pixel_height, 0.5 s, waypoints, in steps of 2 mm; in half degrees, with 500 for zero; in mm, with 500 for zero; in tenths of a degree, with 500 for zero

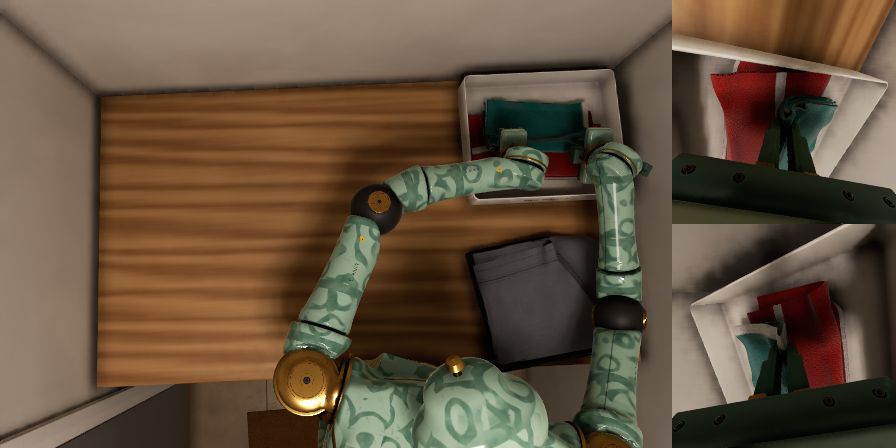R 542 1144 334, 15 88 45, 2 45 -89, 9. L 367 1147 332, 10 89 45, -4 -45 89, 10. Base. Camera 2025, 0 99 14, 100 0 0

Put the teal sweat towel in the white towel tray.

R576154430488499500496 L499157427488500499496 B500500500
